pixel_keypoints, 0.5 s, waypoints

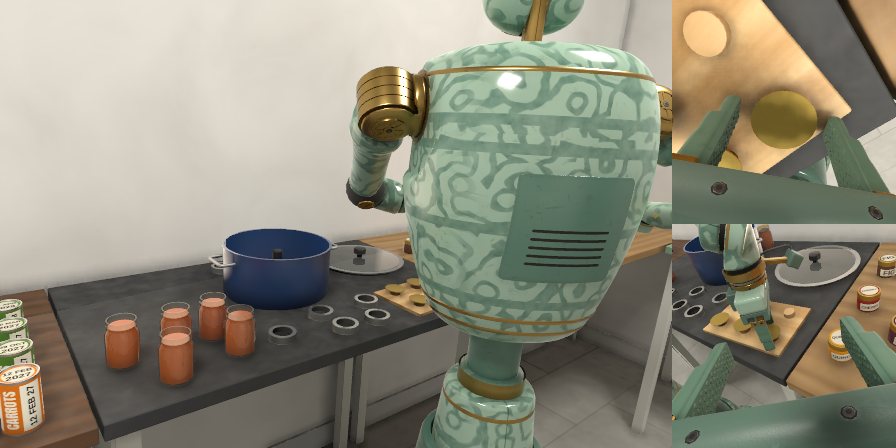R 545 15 1239, -94 17 30, 26 -23 94, 90. L 325 159 1276, -6 97 25, 97 12 -23, 70. Base. Camera 479, 6 -97 -25

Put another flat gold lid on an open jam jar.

R761495500713515500706500500 L627524501632592504610587497 B500500500
